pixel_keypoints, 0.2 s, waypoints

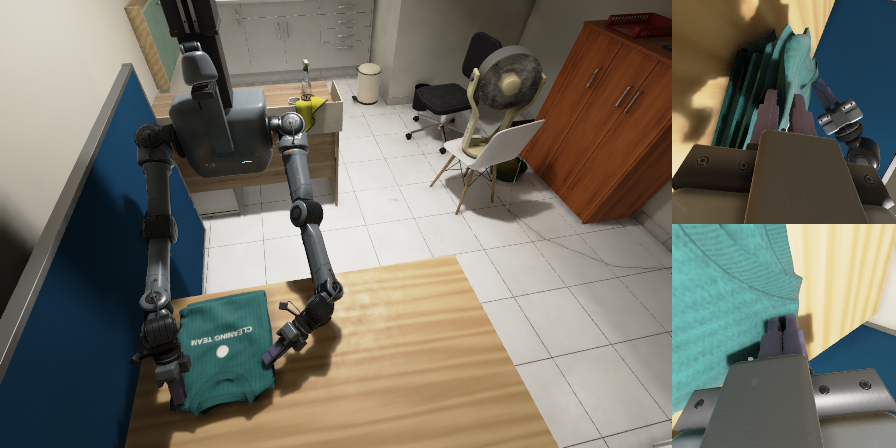R -432 479 893, 13 97 22, 20 19 -96, 6. L -199 403 965, -71 69 -9, -31 -42 -85, 16. Base. Camera 1838, 1 -67 -75

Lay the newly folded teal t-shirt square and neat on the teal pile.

R334699497345749501342762492 L461656498429698494436700502 B500500500
